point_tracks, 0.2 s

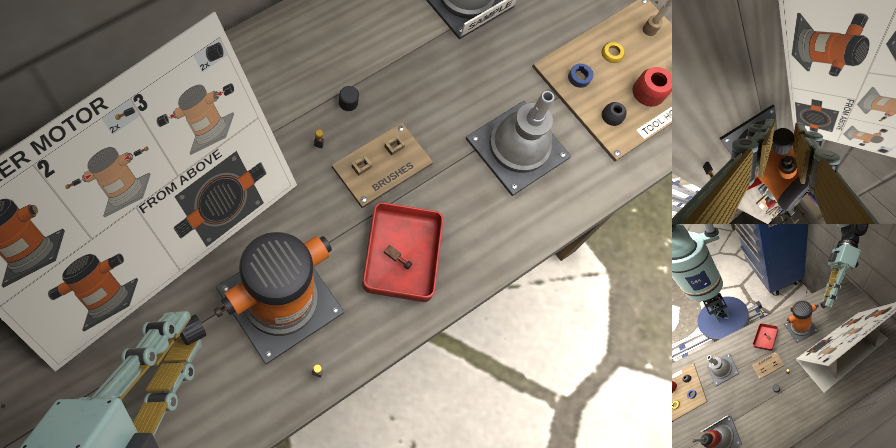R -194 141 946, 25 -51 82, -26 -85 -45, 28. Base. Camera 1059, 4 -35 -94
0: (129.3, 408.9, 0.847)
1: (182.3, 354.6, 0.957)
2: (168.3, 323.4, 0.935)
base: (0.000, 0.000, 0.000)

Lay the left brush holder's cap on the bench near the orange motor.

0: (140.9, 419.3, 0.855)
1: (174.7, 349.3, 0.958)
2: (171.5, 337.2, 0.946)
